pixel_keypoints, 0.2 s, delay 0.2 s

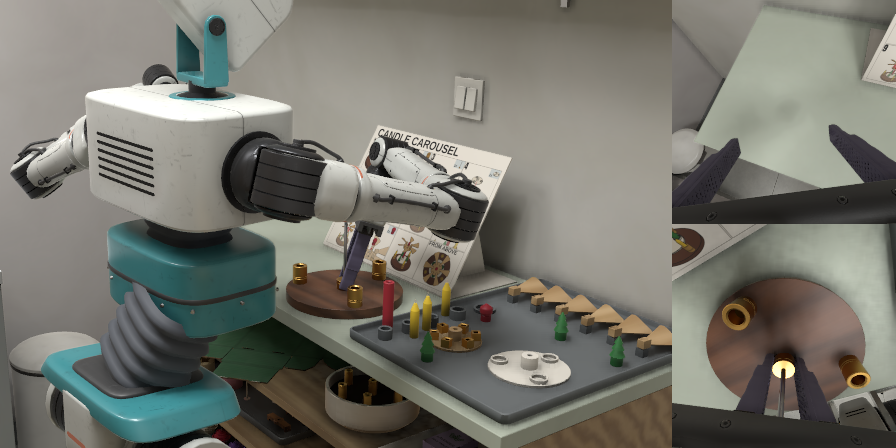R 20 109 1728, -31 92 25, 5 28 -96, 30. L -295 -99 1981, 23 71 66, 88 15 -46, 128. Base. Camera 618, 2 -96 -28

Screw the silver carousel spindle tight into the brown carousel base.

R530502498509582492509587508 L348368500 B500500500
